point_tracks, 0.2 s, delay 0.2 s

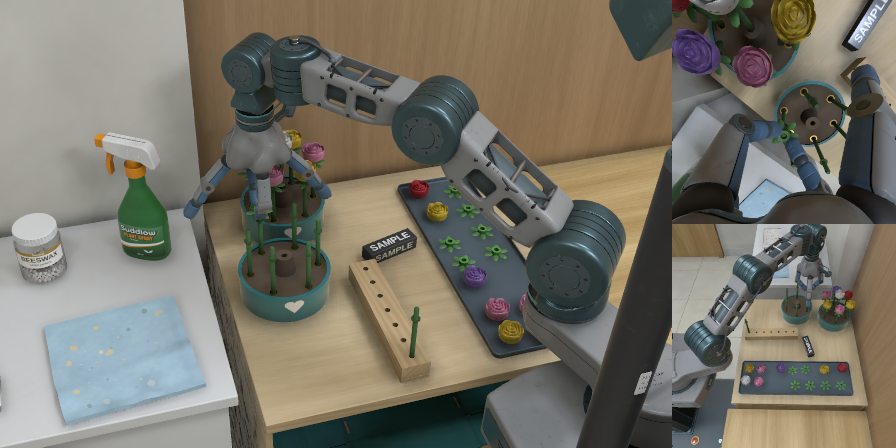R -126 -32 1461, -2 78 63, 25 61 -75, 14, tips 0 -17 156, 111 0 148, 0 16 156, -112 0 148. Base. Camera 1059, 2 -78 -63
0: (255.1, 142.5, 1.386)
1: (255.9, 197.4, 1.474)
2: (259.9, 209.7, 1.449)
3: (0.000, -0.017, 0.156)
4: (0.111, 0.000, 0.148)
5: (0.000, 0.016, 0.156)
6: (-0.112, 0.000, 0.148)
base: (0.000, 0.000, 0.000)

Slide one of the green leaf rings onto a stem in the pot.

0: (256.0, 148.3, 1.392)
1: (256.8, 203.0, 1.480)
2: (260.5, 214.5, 1.456)
3: (0.000, -0.016, 0.155)
5: (0.000, 0.015, 0.156)
